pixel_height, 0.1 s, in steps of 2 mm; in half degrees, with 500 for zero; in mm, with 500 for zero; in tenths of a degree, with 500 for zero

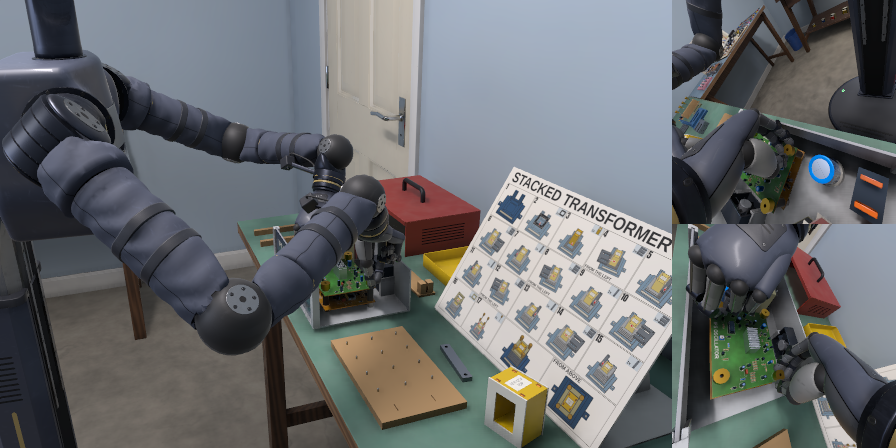R 59 508 1011, 0 100 0, 34 0 94, 6, tips 11 34 124, 25 56 126, 6 54 124, -10 43 56, -22 42 51. L -60 508 1100, 0 100 0, 38 0 93, 0, tips 6 -40 121, 25 -59 125, 6 -52 123, -10 -43 56, -22 -42 51. Base. Camera 1397, -1 37 93, 100 2 0

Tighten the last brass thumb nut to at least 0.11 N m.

R370276445500504500501t499499500i499501500m500502500r500500500l500500500 L308256446500503500506t511506502i499498500m500498500r500500499l500500500 B500500500
